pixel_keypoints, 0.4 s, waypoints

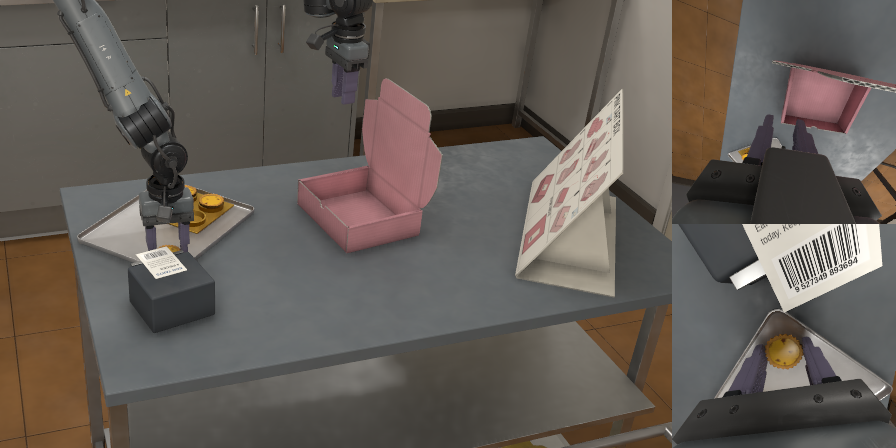R -324 51 1793, -6 86 51, -95 11 -30, 50. L 16 -274 1961, -7 86 51, 48 48 -73, 30. Base. Camera 1006, 6 -86 -51

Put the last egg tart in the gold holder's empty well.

R331431495350510495316516496
